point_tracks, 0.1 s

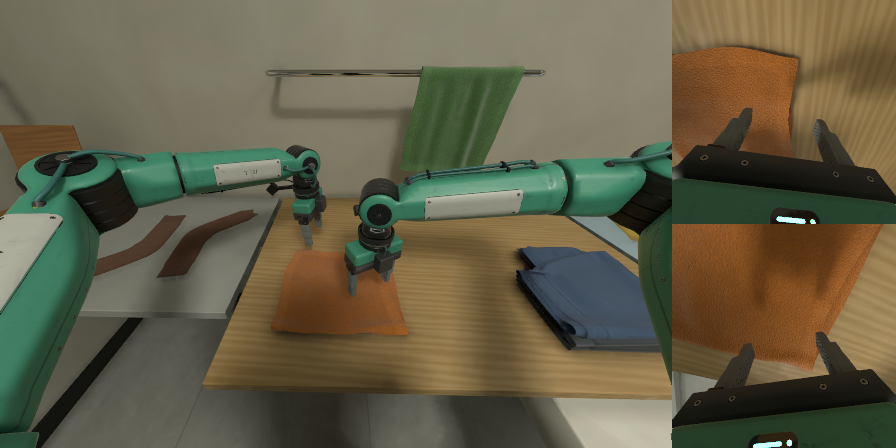R 77 135 514, 0 82 57, 90 -25 36, 80. L -65 22 657, 8 83 55, 24 -56 80, 80. Base. Head 0 34. Camera 1269, 0 -82 -57
0: (373.7, 241.0, 0.445)
1: (349.5, 289.5, 0.495)
2: (386.3, 274.4, 0.532)
10: (306.5, 193.8, 0.591)
11: (318.0, 221.2, 0.697)
12: (307.1, 241.1, 0.618)
base: (0.000, 0.000, 0.000)
head: (0.002, 0.600)

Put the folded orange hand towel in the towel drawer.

0: (367.3, 247.1, 0.438)
1: (341.9, 293.7, 0.491)
2: (382.1, 281.9, 0.520)
10: (313.0, 196.4, 0.591)
11: (327.3, 224.7, 0.691)
12: (307.2, 242.6, 0.623)
head: (0.001, 0.601)
